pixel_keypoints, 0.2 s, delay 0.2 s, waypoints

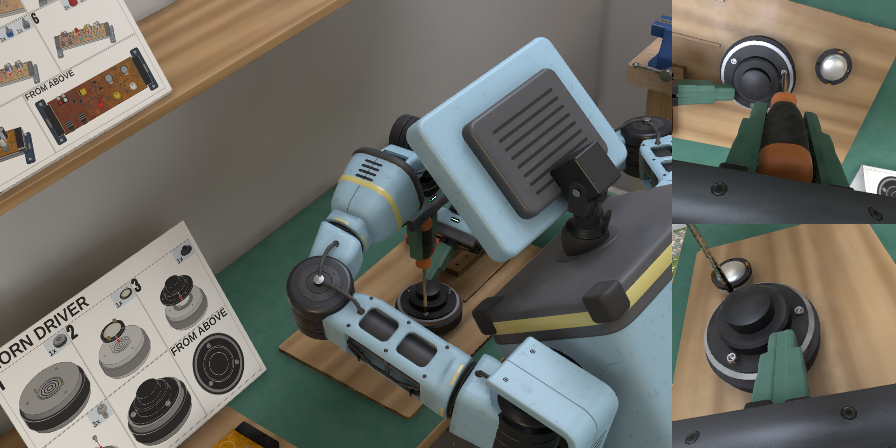R 170 93 2012, -50 85 -17, -77 -35 54, 0. L 145 37 1860, 8 80 59, -63 50 -60, 29. Base. Camera 1360, -7 -80 -60

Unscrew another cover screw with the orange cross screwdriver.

R625494501597582502588577502 L584446502580536509592534494 B500500500
